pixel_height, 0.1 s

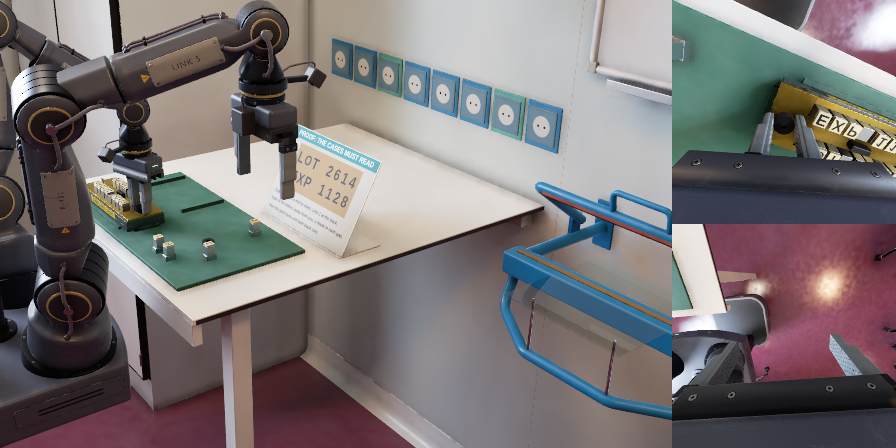R -100 481 1240, 0 100 0, 60 0 -80, 110. L -415 763 1789, 0 100 0, -80 0 60, 24. Base. Camera 818, 1 41 91, 100 -1 0

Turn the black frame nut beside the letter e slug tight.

R264177338500500500500 L140205055500500500515 B500500500
